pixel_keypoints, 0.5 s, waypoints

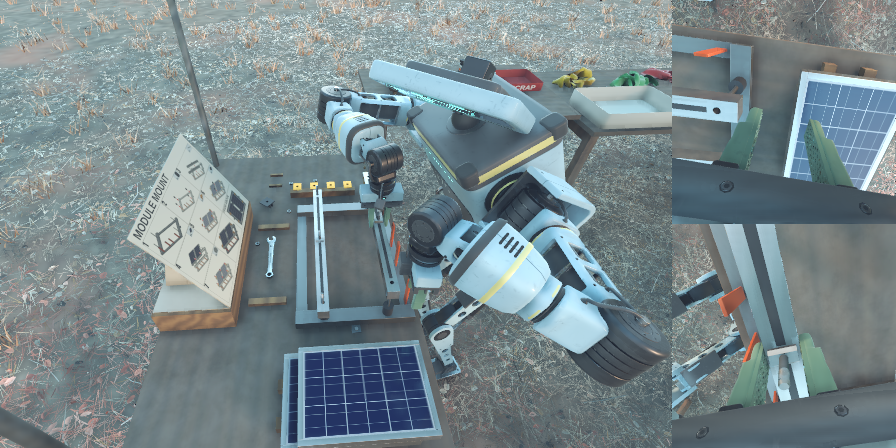R 121 -6 1021, 0 73 68, -100 5 -5, 30. L 167 146 749, 0 73 69, -3 69 -73, 42. Base. Camera 1643, 0 -73 -69

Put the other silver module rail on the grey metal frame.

R544449505544498504537499506 L588544501 B500500500
